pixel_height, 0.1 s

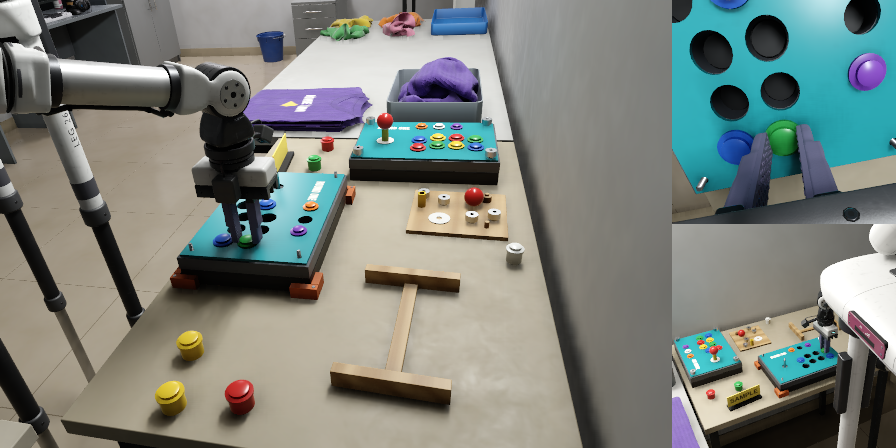R -167 409 651, 0 100 -2, 98 -1 -21, 23. Base. Camera 480, -4 52 85, 100 7 0

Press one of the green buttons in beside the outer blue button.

R248243052500500500478 B500500500
